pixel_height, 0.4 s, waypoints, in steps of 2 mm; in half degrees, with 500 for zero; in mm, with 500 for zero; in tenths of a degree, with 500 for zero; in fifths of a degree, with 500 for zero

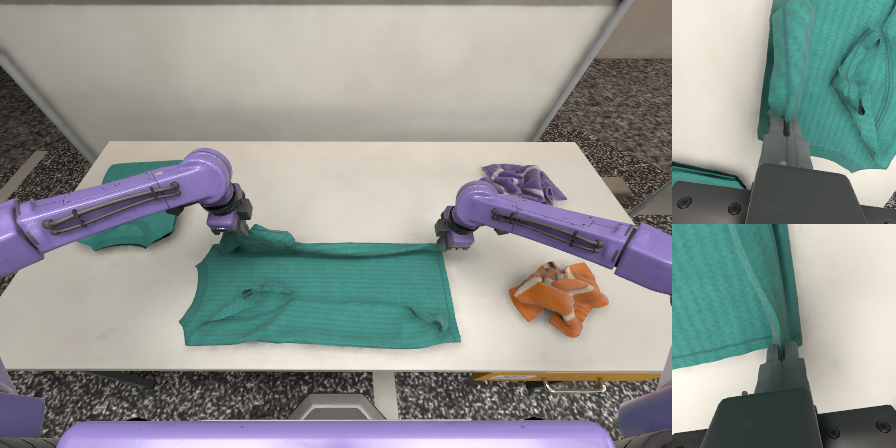R 285 660 407, 1 99 15, 1 -15 99, 4. L -219 556 381, 0 99 15, -1 15 -99, 4. Base. Head 0 54. Camera 1511, 0 81 58, 100 0 0

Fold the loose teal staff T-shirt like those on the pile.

R443250420519500500496 L240254461519500499496 B500500500 E500500
